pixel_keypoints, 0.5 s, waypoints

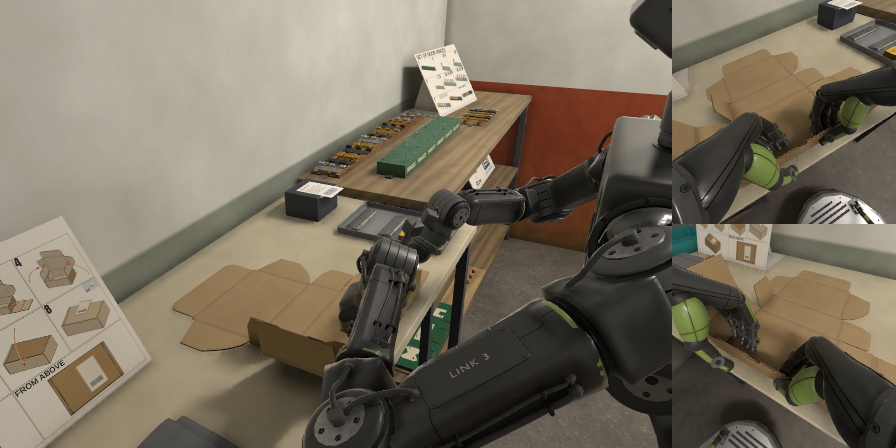R 115 169 989, 0 99 -12, -94 4 35, 0, tips 18 41 123, 19 54 124, 4 54 123, -12 53 120, -27 53 108. L 80 178 917, 39 70 59, 79 7 -61, 29, tips 16 -24 125, 21 -67 126, 4 -68 125, -12 -68 122, -27 -71 109. Base. Camera 638, -2 -90 -44

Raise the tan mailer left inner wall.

R557540504564633504554632504t499529485i501485493m500495498r500498499l500500500 L519594505551658512537654499t499491500i500513500m500510500r500510500l500510500 B500500500
